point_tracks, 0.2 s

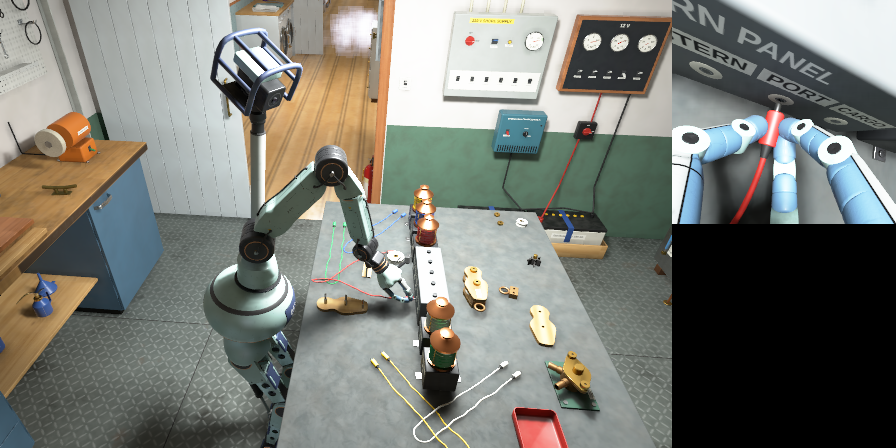R 260 271 1639, 62 75 24, -24 47 -85, 6, tips 0 -23 146, 8 -1 149, -2 2 147. Base. Camera 1196, 1 -82 -57
0: (386.6, 273.7, 1.610)
1: (406.6, 295.2, 1.650)
2: (405.8, 299.6, 1.628)
3: (0.000, -0.023, 0.146)
4: (0.008, -0.001, 0.149)
5: (-0.002, 0.002, 0.147)
base: (0.000, 0.000, 0.000)

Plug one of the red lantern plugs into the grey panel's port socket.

0: (387.2, 273.8, 1.610)
1: (407.3, 294.1, 1.656)
2: (406.2, 300.7, 1.622)
3: (0.000, -0.010, 0.141)
4: (-0.019, -0.011, 0.132)
5: (0.017, -0.010, 0.132)
